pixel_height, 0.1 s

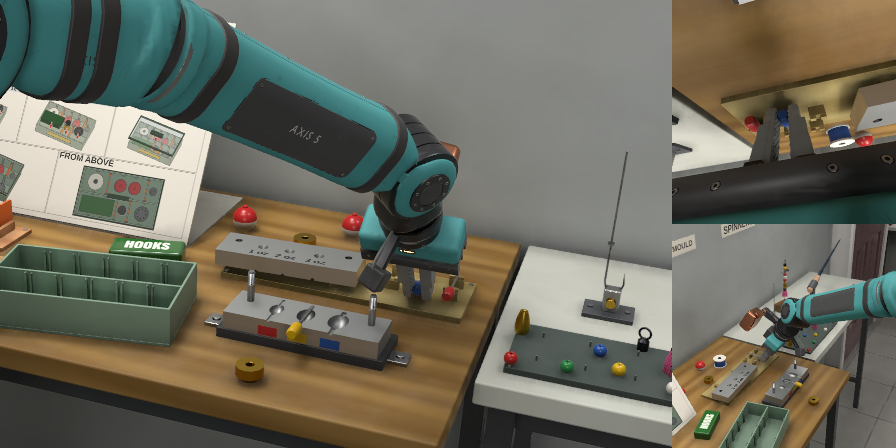R 130 554 1150, 17 85 51, -95 1 30, 11. Camera 581, 2 39 92, 100 -6 0

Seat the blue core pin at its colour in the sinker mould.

R418278038500500500489
